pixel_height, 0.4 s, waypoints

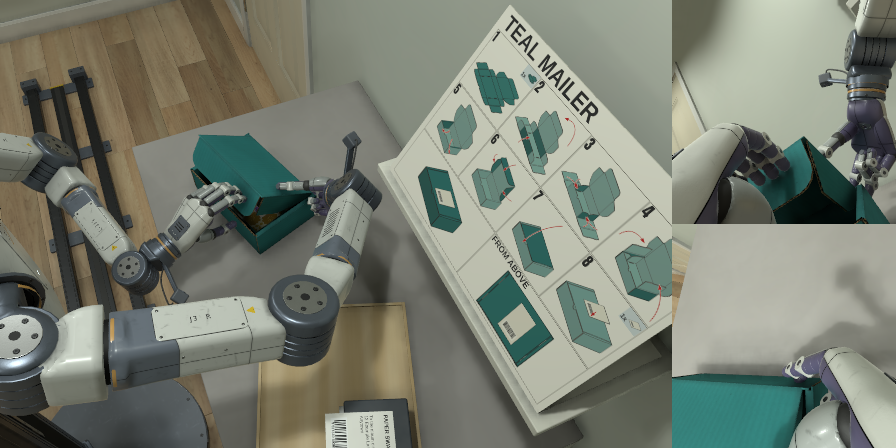R -79 1001 757, -87 38 32, 50 74 46, 96, tips 15 -12 123, 24 105 125, 6 107 125, -10 40 67, -21 39 60. L -201 977 680, 66 45 60, -33 89 -30, 54, tips 15 -12 124, 20 -82 125, 4 -82 125, -13 -82 122, -27 -84 110. Base. Camera 1096, 0 83 55, 100 0 0

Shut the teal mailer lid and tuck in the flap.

R295188094501501497500t500500500i500501500m499492502r500500500l500500500 L235210118500500500499t500500500i500500500m500501500r500501500l501501500 B500500500
